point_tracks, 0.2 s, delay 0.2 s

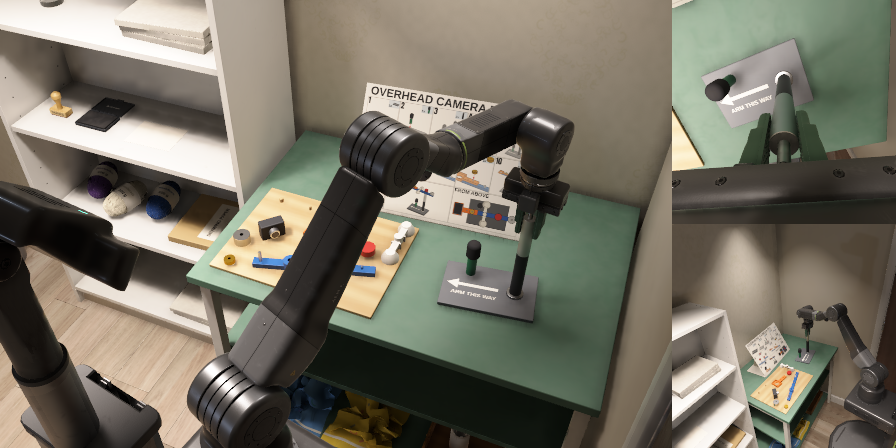R 376 10 1377, 3 74 67, 84 34 -42, 24. Camera 1143, -3 -74 -67
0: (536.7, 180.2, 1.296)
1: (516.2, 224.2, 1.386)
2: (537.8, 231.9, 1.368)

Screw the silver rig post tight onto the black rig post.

0: (536.4, 180.9, 1.298)
1: (513.0, 223.9, 1.390)
2: (540.5, 233.7, 1.367)
